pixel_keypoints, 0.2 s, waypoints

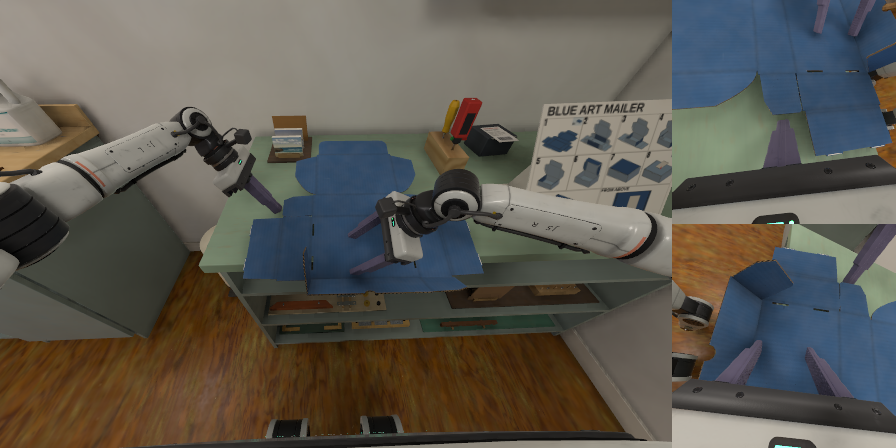R 46 66 528, -51 42 75, -2 -88 48, 81. L -166 -45 620, 50 59 64, 2 73 -69, 0. Base. Head -2 47. Camera 453, 0 -68 -73

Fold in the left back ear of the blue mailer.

R553513516520571518517517510 L414433514444483508445473517 B500500500 E500500
